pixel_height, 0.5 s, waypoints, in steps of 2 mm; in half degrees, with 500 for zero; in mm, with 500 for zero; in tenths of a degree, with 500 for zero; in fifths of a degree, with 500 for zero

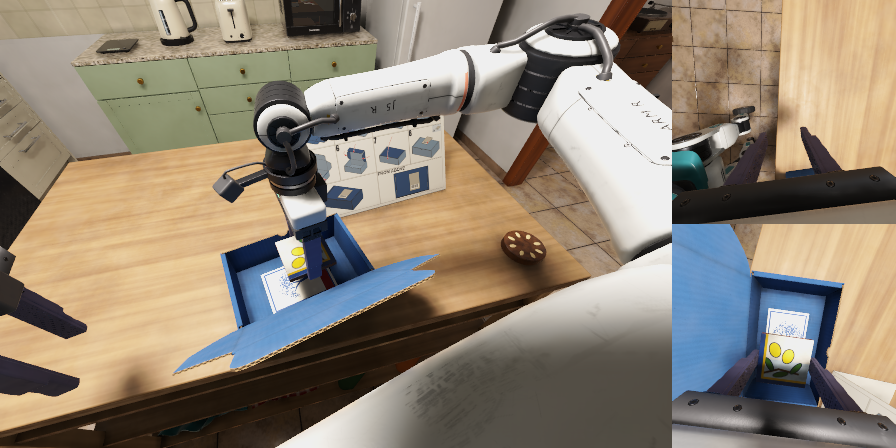R -59 403 287, 1 100 0, -42 0 91, 90. L -336 354 93, 0 100 0, -43 0 90, 60. Base. Head -26 49. Camera 1365, 0 75 66, 100 0 0

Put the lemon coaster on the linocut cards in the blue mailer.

R294255479500500501497 L064354506500499500500 B500500500
